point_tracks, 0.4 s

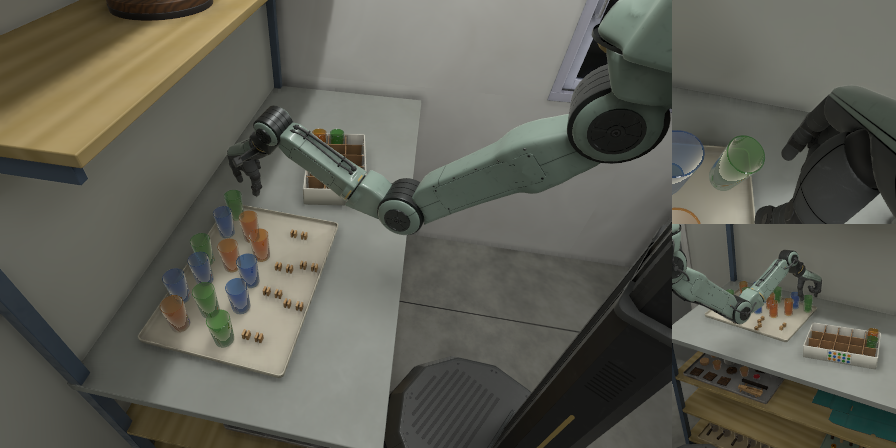R -244 -111 1123, -3 71 70, -68 -53 50, 36, tips 20 18 149, 19 94 150, 8 52 89, -13 48 80. Base. Camera 817, 1 -72 -69
0: (240.5, 146.0, 1.038)
1: (252.4, 187.6, 1.109)
2: (240.6, 177.8, 1.137)
3: (0.020, 0.018, 0.149)
4: (0.019, 0.094, 0.150)
5: (0.008, 0.052, 0.089)
6: (-0.013, 0.048, 0.080)
base: (0.000, 0.000, 0.000)

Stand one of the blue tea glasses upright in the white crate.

0: (213.9, 162.1, 0.989)
1: (228.0, 204.7, 1.059)
2: (216.3, 194.0, 1.088)
3: (0.019, 0.018, 0.149)
